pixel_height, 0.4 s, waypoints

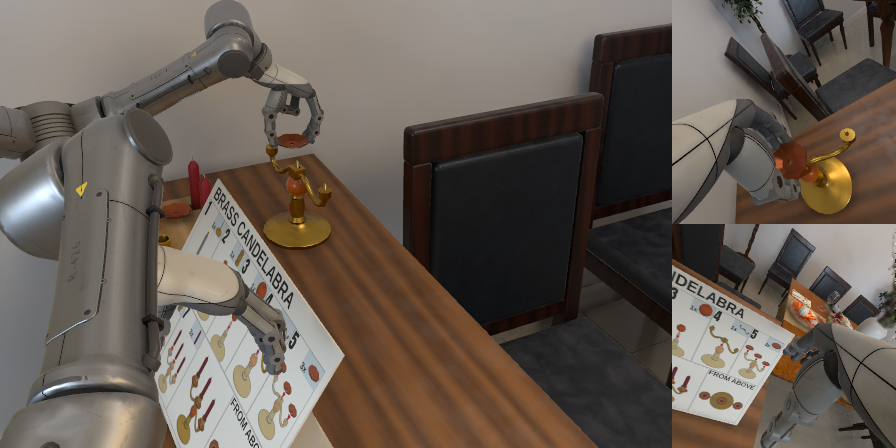R -116 517 573, 1 100 0, 97 -1 25, 104, tips 9 -10 133, 25 112 135, 7 113 135, -11 113 131. L -66 598 1248, -1 100 -3, -86 -3 -51, 51, tips 13 -18 134, 26 -84 135, 7 -84 135, -11 -45 63. Base. Camera 806, 1 53 85, 100 -2 0

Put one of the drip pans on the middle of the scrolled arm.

R206356289499500501500 L295135205501499499485t499494500i500502499m500503499r500501501 B500500500
